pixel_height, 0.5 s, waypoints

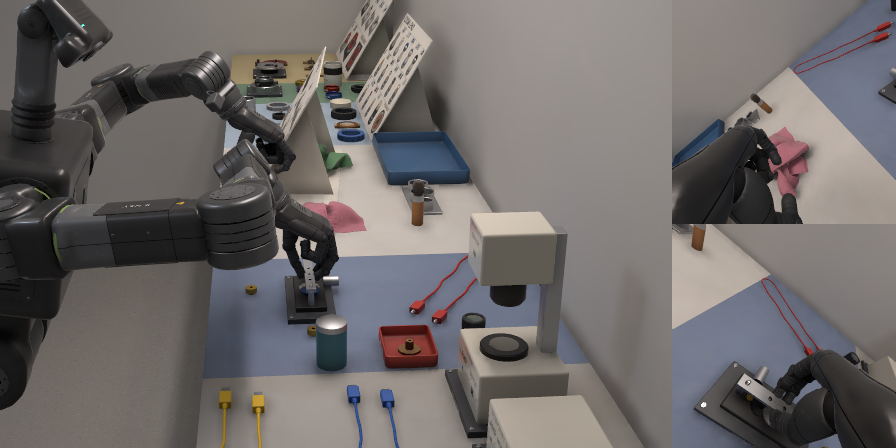R -45 677 1499, 1 100 3, 99 -1 11, 10, tips 15 34 124, 23 59 125, 6 59 125, -10 38 58, -22 41 51. L -138 606 1790, 0 100 0, -100 0 -8, 22, tips 16 -21 107, 16 -73 108, 6 -43 74, -10 -40 66, -21 -39 59. Base. Camera 733, 0 37 93, 100 0 0

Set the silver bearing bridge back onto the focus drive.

R308272051500500500490t501509497i499495499m500495498r500500500l501499500 L264174128500500500501t500500500i500500500m501500500r500500500l500500499 B500500500
